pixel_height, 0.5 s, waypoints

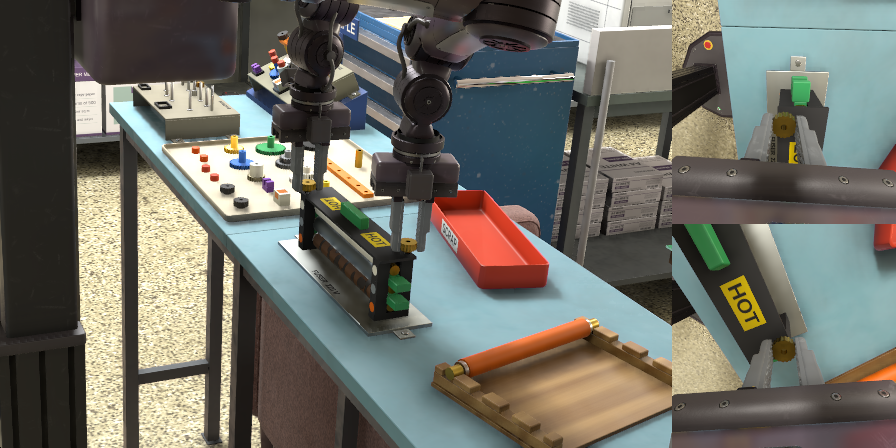R 135 589 1410, 0 100 0, 99 0 13, 23. L -8 589 1623, 0 100 0, 93 0 35, 23. Base. Camera 706, 2 37 93, 100 -6 0

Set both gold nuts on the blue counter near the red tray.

R407240118500375500477 L307180118500388500477 B500500500
